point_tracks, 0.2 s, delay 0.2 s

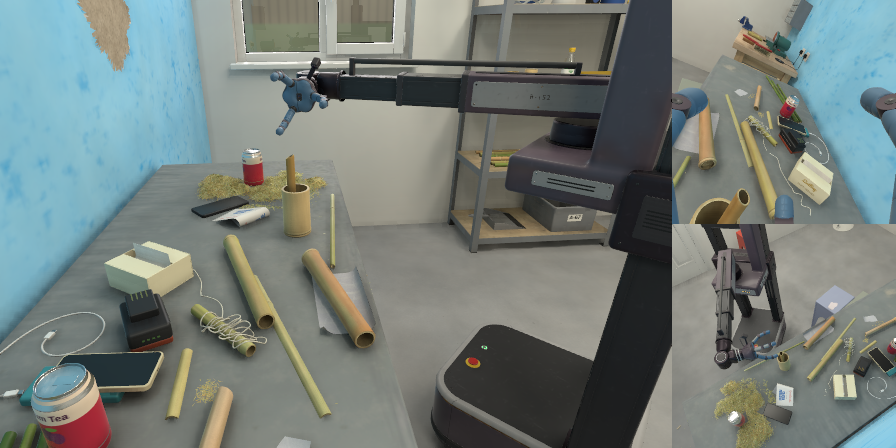R -103 -283 1032, -10 47 -88, -99 -2 11, 128, tips 0 -72 147, 63 36 147, -63 36 148. Camera 1295, 0 -91 -42
0: (300.2, 93.2, 1.137)
1: (322.5, 103.4, 1.024)
2: (261.1, 104.2, 1.040)
3: (0.000, -0.072, 0.147)
4: (0.063, 0.036, 0.147)
5: (-0.063, 0.036, 0.148)

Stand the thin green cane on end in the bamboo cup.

0: (322.7, 106.6, 1.156)
1: (337.1, 130.9, 1.060)
2: (290.3, 132.7, 1.087)
3: (0.000, -0.062, 0.146)
4: (0.047, 0.027, 0.147)
5: (-0.048, 0.028, 0.147)
